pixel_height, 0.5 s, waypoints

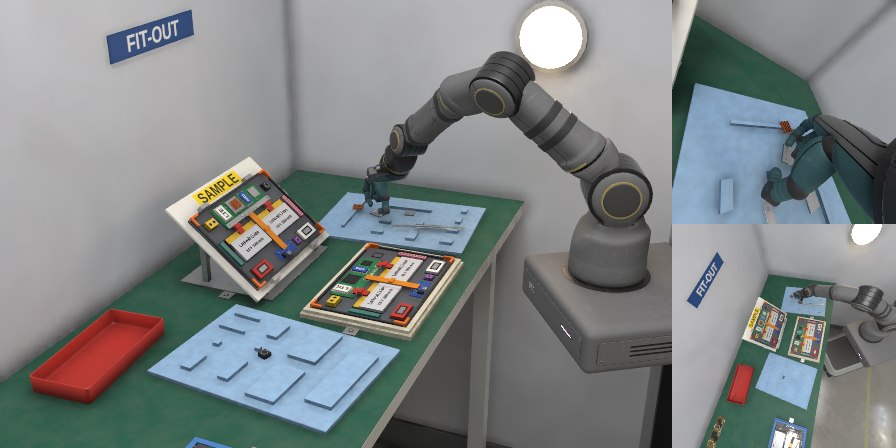R 65 730 1693, -5 100 -4, -42 1 91, 23, tips 14 15 90, 13 64 92, 6 37 62. Base. Camera 764, -1 41 91, 100 3 0

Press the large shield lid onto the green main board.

R378209017500487502501t500500500i500500499m500500499 B500500500
